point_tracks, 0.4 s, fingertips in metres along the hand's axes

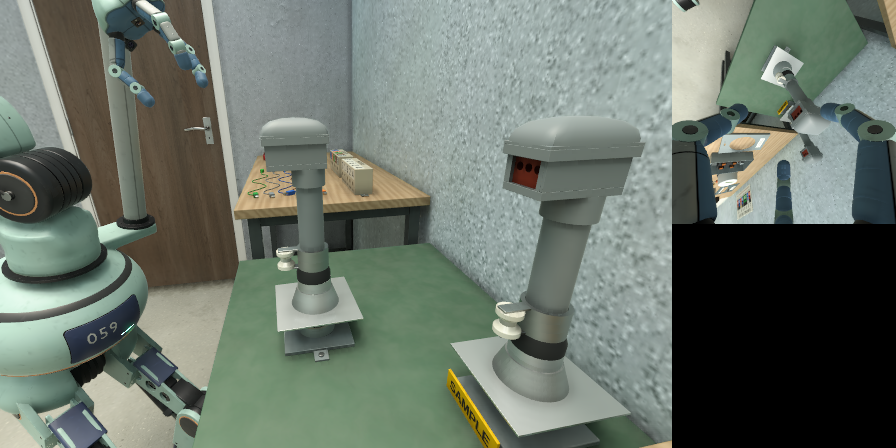R -246 -223 485, 51 83 23, 84 -54 4, 92, tips 0 -54 147, 47 27 146, -47 27 146. Base. Camera 418, -2 -94 -35
0: (124.1, 1.8, 0.457)
1: (144.6, 97.4, 0.482)
2: (207.3, 59.9, 0.487)
3 thumb: (0.000, -0.054, 0.147)
4 index: (0.047, 0.027, 0.146)
5 middle: (-0.047, 0.027, 0.146)
base: (0.000, 0.000, 0.000)

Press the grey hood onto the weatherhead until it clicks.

done
